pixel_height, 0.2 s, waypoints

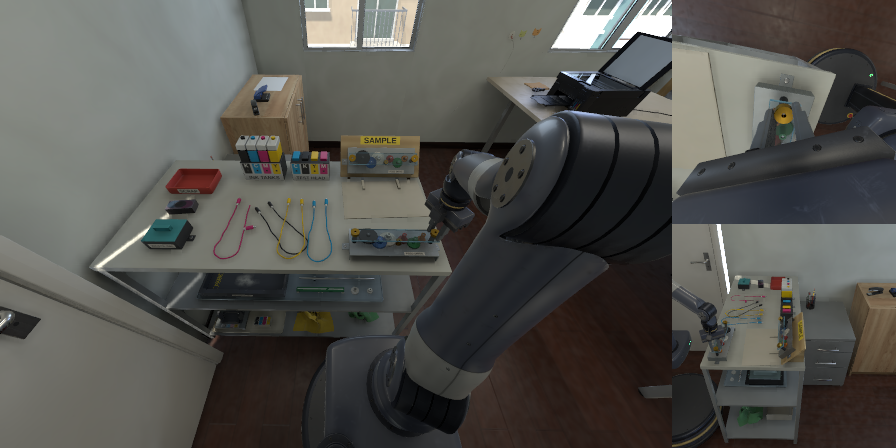R 289 513 400, 0 100 0, 44 0 -90, 25. Base. Head 0 50. Camera 594, 0 77 64, 100 0 0

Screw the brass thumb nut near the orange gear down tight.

R435231080500603500492 B501500500 E503500
